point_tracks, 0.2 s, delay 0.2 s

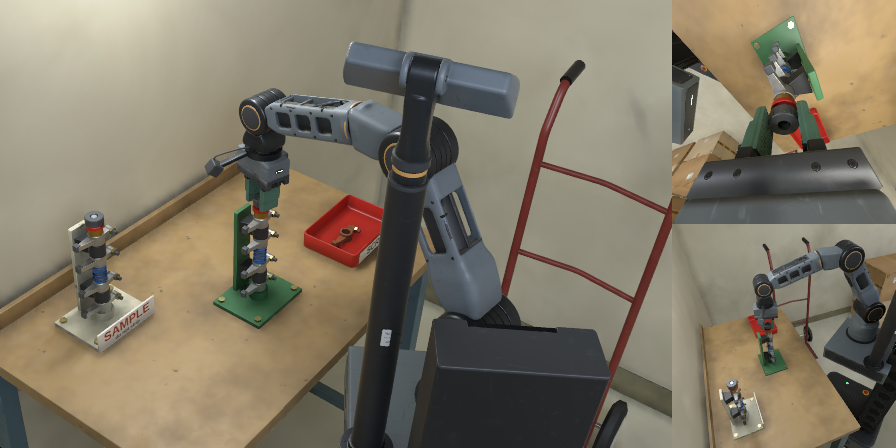R -142 -50 1655, -8 81 59, -65 -49 58, 32. Base. Camera 1202, 8 -80 -59
0: (262.9, 143.3, 1.584)
1: (269.2, 203.6, 1.640)
2: (252.8, 190.7, 1.670)
base: (0.000, 0.000, 0.000)

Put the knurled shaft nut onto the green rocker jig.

0: (262.7, 143.9, 1.585)
1: (259.5, 200.6, 1.647)
2: (262.1, 194.7, 1.664)
